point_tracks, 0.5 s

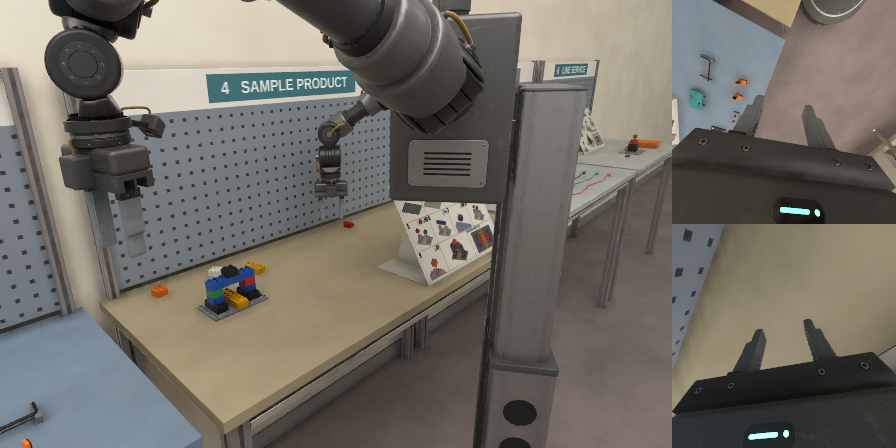R -14 -30 1574, 3 95 32, 100 -6 8, 54. L -270 22 563, 2 95 33, 83 16 -54, 54. Base. Camera 575, -3 -95 -32
0: (329.7, 180.9, 1.536)
1: (320.4, 215.0, 1.571)
2: (341.3, 213.8, 1.576)
10: (101.6, 144.3, 0.524)
11: (137.3, 245.8, 0.544)
12: (104.0, 235.0, 0.583)
base: (0.000, 0.000, 0.000)

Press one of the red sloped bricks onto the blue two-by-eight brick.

0: (349.0, 177.4, 1.652)
1: (340.9, 207.6, 1.707)
2: (358.4, 209.8, 1.674)
10: (101.7, 144.1, 0.525)
11: (137.4, 245.6, 0.544)
12: (104.0, 234.7, 0.583)
